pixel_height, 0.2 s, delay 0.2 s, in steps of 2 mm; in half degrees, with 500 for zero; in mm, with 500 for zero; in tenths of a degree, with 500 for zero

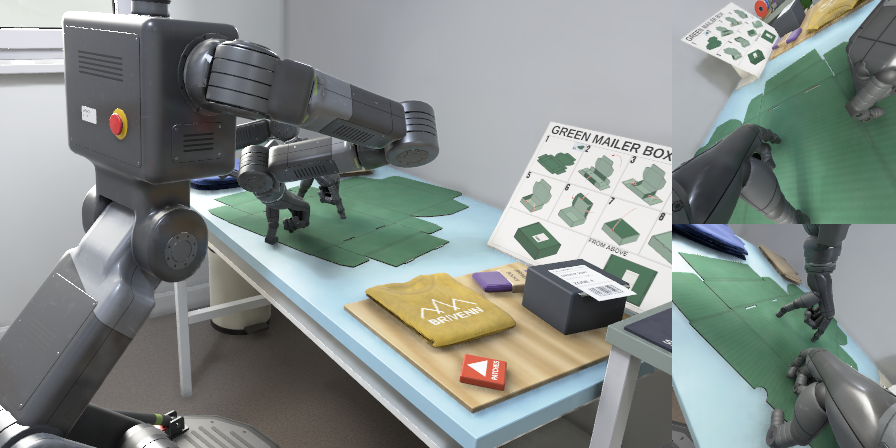R -96 494 1250, 4 100 7, 49 -8 87, 30, tips 17 15 107, 16 76 107, 6 44 74, -10 40 66, -22 39 60. L -20 481 1408, 1 100 2, -92 0 39, 75, tips 15 15 121, 15 -106 123, 6 -44 75, -10 -40 67, -22 -39 60. Base. Camera 1253, 1 34 94, 100 -4 0

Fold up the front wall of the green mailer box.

R286238379501500499484t497508497i500500500m500500499r500500500l500500499 L317217377499500502485t504493502i503515504m500500500r500499499l500500500 B500500500
